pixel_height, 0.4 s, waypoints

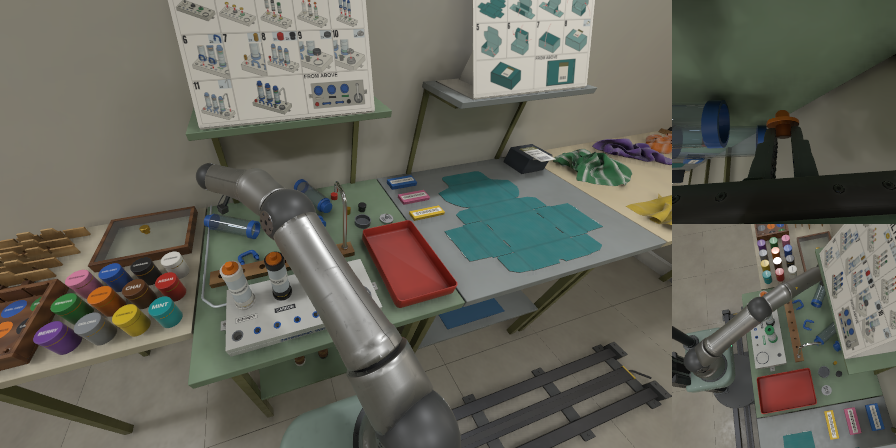R -249 541 730, 41 68 61, -83 0 56, 14. Base. Camera 604, 0 69 73, 100 0 0

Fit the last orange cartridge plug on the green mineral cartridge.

R269196130499506500493 B500500500
